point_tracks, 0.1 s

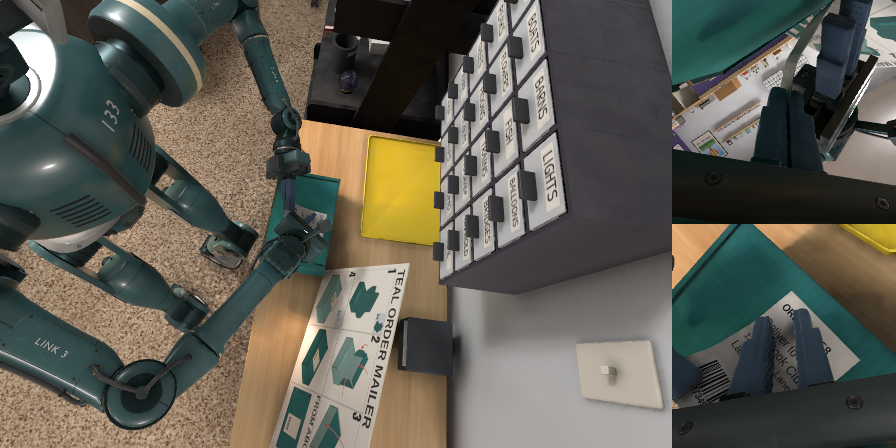R -50 -7 870, 28 -37 89, 73 68 6, 16. L -112 -45 852, 5 99 -13, 76 -12 -63, 0. Base. Camera 917, 10 -35 -93
0: (296.4, 240.7, 0.764)
1: (309.3, 215.3, 0.869)
2: (320.2, 225.3, 0.871)
10: (286.5, 156.1, 0.868)
11: (291.0, 203.7, 0.846)
12: (285.2, 205.1, 0.858)
base: (0.000, 0.000, 0.000)

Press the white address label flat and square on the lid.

0: (296.5, 241.8, 0.770)
1: (309.5, 216.5, 0.876)
2: (320.2, 226.5, 0.878)
10: (286.4, 156.1, 0.868)
11: (291.0, 203.7, 0.845)
12: (285.2, 205.1, 0.858)
